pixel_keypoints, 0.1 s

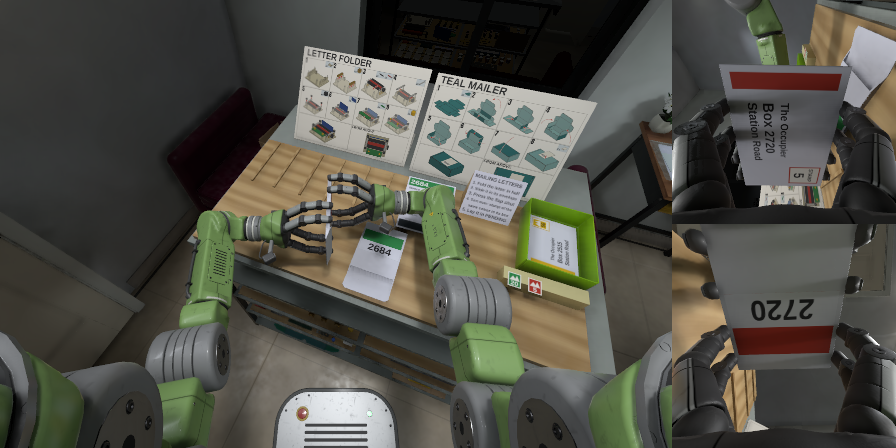R -7 -54 712, -100 -1 0, 0 -58 -82, 115, tips 19 -66 147, 18 64 147, -18 65 146, -18 -66 146. L -20 13 666, 100 1 -1, 0 57 83, 115, tips 18 66 147, 18 -65 147, -18 -65 147, -18 66 147. Base. Head 0 55. Camera 711, 0 -57 -82

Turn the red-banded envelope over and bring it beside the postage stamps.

R544467500496489496496439504t500499500i500501500m500501500r500499500 L439506500491527491489483510t500486502i500523503m500523503r500475504 B500500500
